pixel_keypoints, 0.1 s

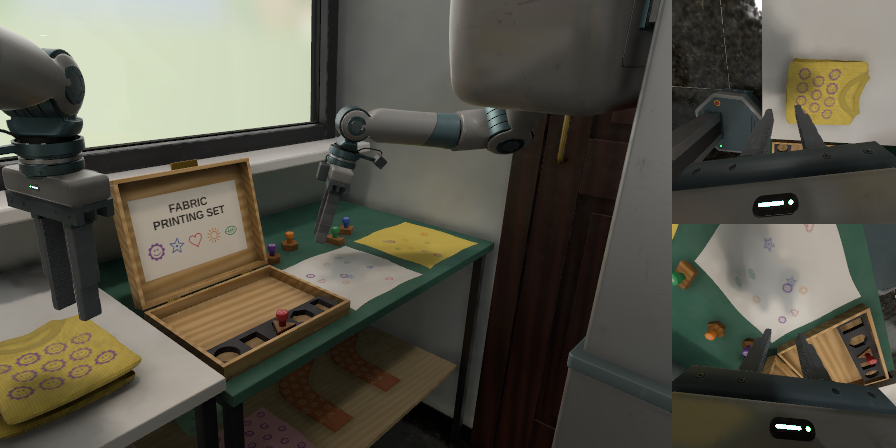R -36 22 1125, -29 92 28, 9 32 -94, 47. L -318 96 604, -2 94 33, -87 -18 46, 40. Base. Camera 502, 3 -94 -33

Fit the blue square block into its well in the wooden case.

R505429559492492558492505561 B500500500
